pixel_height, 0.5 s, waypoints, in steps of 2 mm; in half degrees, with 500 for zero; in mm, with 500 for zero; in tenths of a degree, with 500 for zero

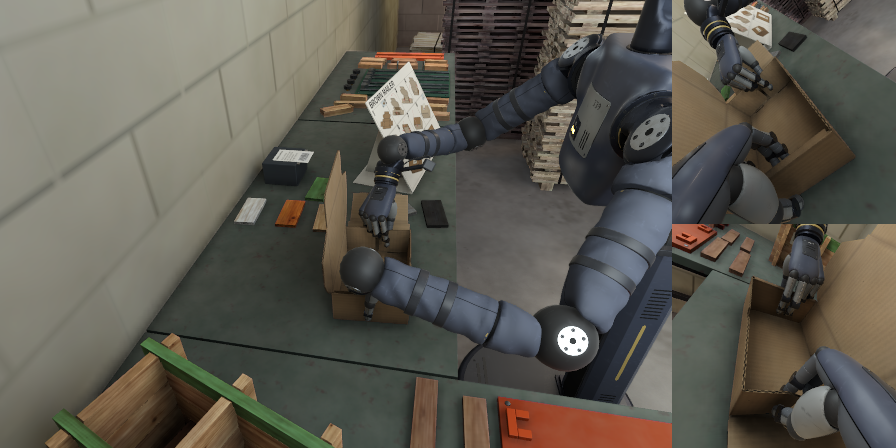R 99 669 871, 12 98 -15, -53 -7 -84, 0, tips 14 39 124, 17 52 126, 6 45 63, -11 44 56, -22 42 50. L 44 665 652, -5 100 4, -14 3 -99, 36, tips 15 -21 125, 23 -72 125, 6 -72 125, -10 -39 61, -22 -39 59. Base. Camera 1528, -2 58 82, 100 4 0

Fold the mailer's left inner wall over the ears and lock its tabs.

R386241428500500498500t500497500i500503500m500499500r500499500l500500500 L369308427498500493499t500500500i500500500m500501500r499495519l500500499 B500500500
